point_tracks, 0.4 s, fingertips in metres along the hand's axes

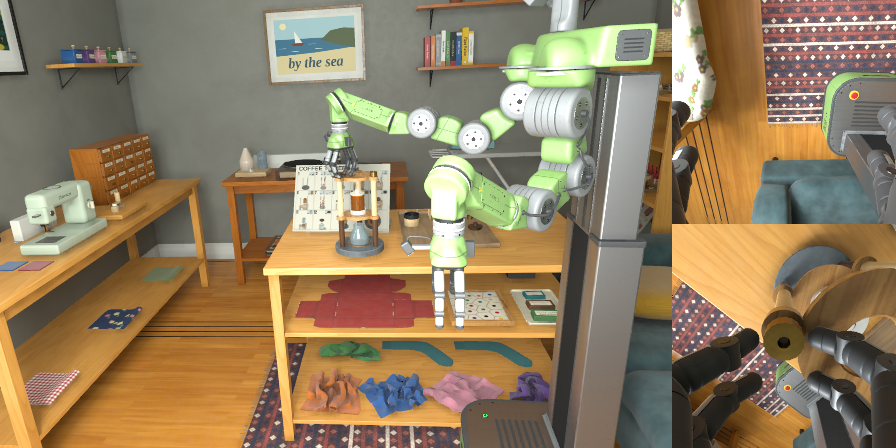R 22 -182 1785, 5 95 30, 79 -22 57, 33, tips 18 -24 146, 18 25 146, -18 25 146, -18 -25 146. L 221 160 989, 5 95 30, 14 -31 94, 126, tips 18 74 147, 18 -74 147, -18 -74 147, -18 74 147. Base. Camera 685, -5 -95 -31
0: (339.4, 139.1, 1.749)
1: (335.2, 173.7, 1.770)
2: (346.8, 171.2, 1.801)
3 thumb: (0.018, -0.024, 0.146)
4 index: (0.018, 0.025, 0.146)
5 middle: (-0.018, 0.025, 0.146)
6 ring: (-0.018, -0.025, 0.146)
10: (447.3, 247.0, 0.952)
11: (443.5, 287.6, 1.058)
12: (448.6, 321.3, 0.920)
13 thumb: (0.018, 0.074, 0.147)
14 index: (0.018, -0.074, 0.147)
15 middle: (-0.018, -0.074, 0.147)
16 ring: (-0.018, 0.074, 0.147)
base: (0.000, 0.000, 0.000)

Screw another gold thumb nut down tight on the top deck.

0: (339.4, 139.0, 1.748)
1: (337.8, 173.1, 1.776)
2: (344.6, 171.6, 1.794)
3 thumb: (0.018, -0.013, 0.146)
4 index: (0.018, 0.014, 0.146)
5 middle: (-0.018, 0.012, 0.146)
6 ring: (-0.018, -0.012, 0.146)
10: (447.2, 247.1, 0.952)
11: (443.5, 287.7, 1.057)
12: (448.6, 321.5, 0.920)
